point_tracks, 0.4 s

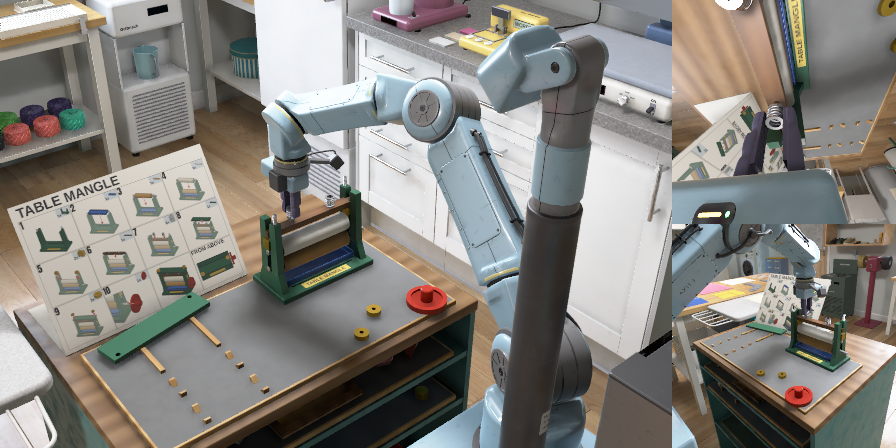R -81 -27 1615, 2 85 53, 61 41 -68, 18. Base. Camera 1005, -2 -85 -52
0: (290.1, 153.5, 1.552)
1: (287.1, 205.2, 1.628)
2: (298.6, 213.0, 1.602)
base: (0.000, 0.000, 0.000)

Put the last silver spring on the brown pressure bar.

0: (290.3, 158.4, 1.557)
1: (287.8, 210.0, 1.632)
2: (298.3, 217.3, 1.608)
